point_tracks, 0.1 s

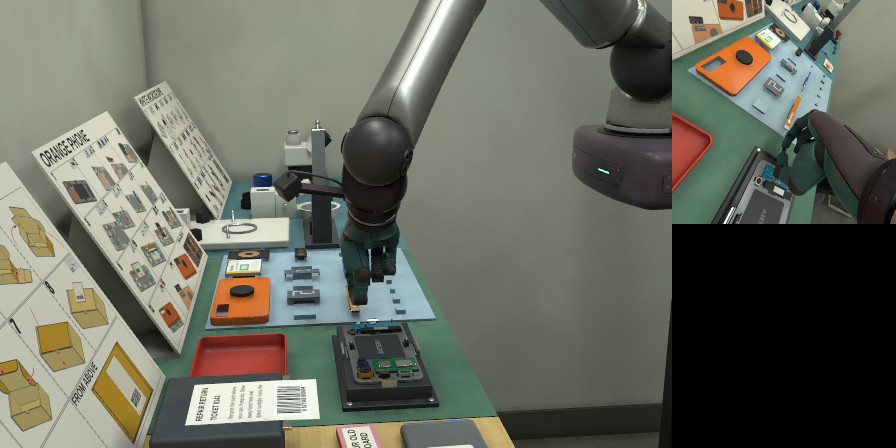R 28 106 1020, 3 99 16, -7 -15 99, 1, tips 18 34 106, 19 56 108, 7 44 67, -10 41 59, -22 40 54. Base. Camera 406, -2 -97 -25
0: (354.5, 213.5, 1.001)
1: (357.5, 306.9, 1.010)
2: (355.9, 302.8, 1.030)
3: (0.018, 0.034, 0.106)
4: (0.019, 0.056, 0.108)
5: (0.007, 0.044, 0.067)
6: (-0.010, 0.041, 0.059)
7: (-0.022, 0.040, 0.054)
base: (0.000, 0.000, 0.000)

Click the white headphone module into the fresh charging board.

0: (356.2, 223.9, 0.978)
1: (359.3, 319.4, 0.986)
2: (357.7, 315.1, 1.006)
3: (0.018, 0.036, 0.105)
4: (0.019, 0.052, 0.106)
5: (0.007, 0.045, 0.067)
7: (-0.021, 0.040, 0.054)
